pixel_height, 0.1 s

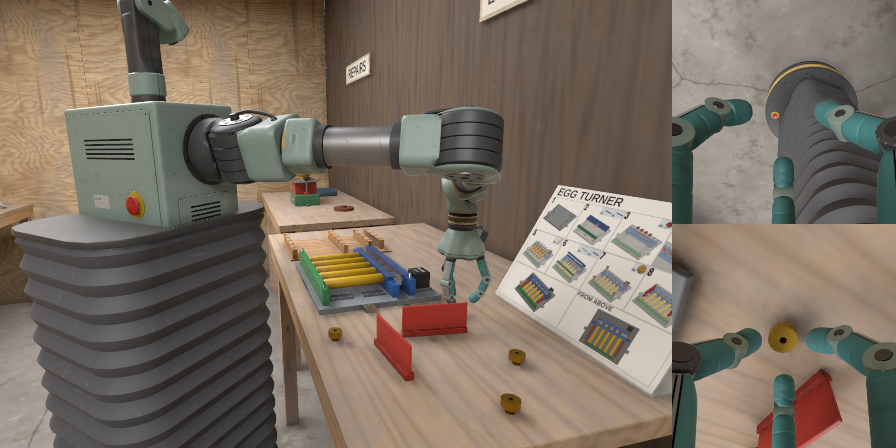R 258 343 847, -1 100 0, 24 0 -97, 40, tips 0 -28 147, 24 14 147, -24 14 146. L -448 223 1249, 0 100 0, 94 0 34, 54, tips 0 35 147, 31 -18 147, -31 -18 147. Base. Camera 387, 0 21 98, 100 2 0

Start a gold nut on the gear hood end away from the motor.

R457303022500500500501t500500500i500500500m499500500 L190213164t500500500i499500499m500500500 B500500500
